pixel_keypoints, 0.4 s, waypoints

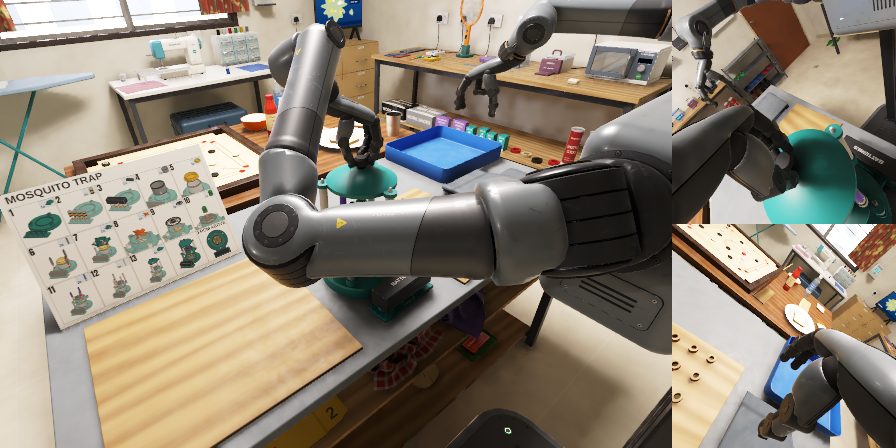R 373 -310 972, 4 83 55, -60 -42 68, 80, tips 17 -1 124, 28 95 125, 6 95 125, -13 40 67. L 51 -132 738, 9 84 54, -93 26 -25, 21, tips 16 -27 123, 25 -65 125, 6 -65 125, -14 -59 121. Base. Camera 598, -4 -83 -55

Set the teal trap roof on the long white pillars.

R646253500655331497621320503t500500500i500500500m500500500r500500500 L520308497514403496534395499t500503500i500497500m500497500r500497500 B500500500
